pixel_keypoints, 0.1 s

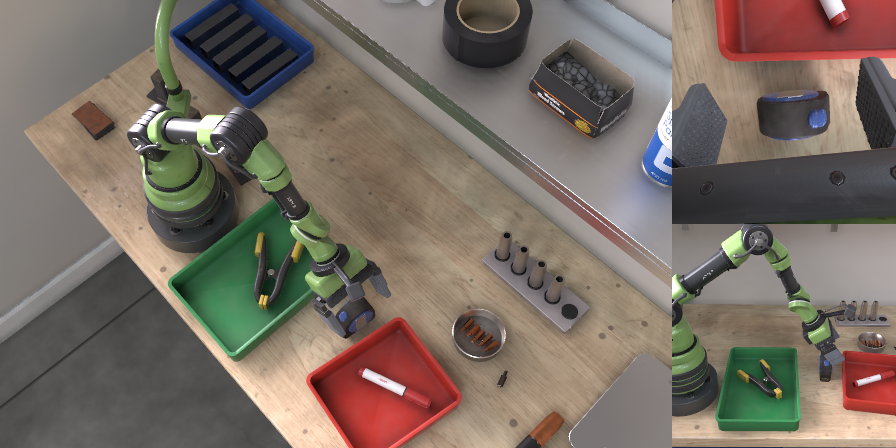R 39 143 1286, 45 77 46, -75 60 -27, 94. Camera 1290, -8 -49 -87

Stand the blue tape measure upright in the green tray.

R488544510543592509494653510
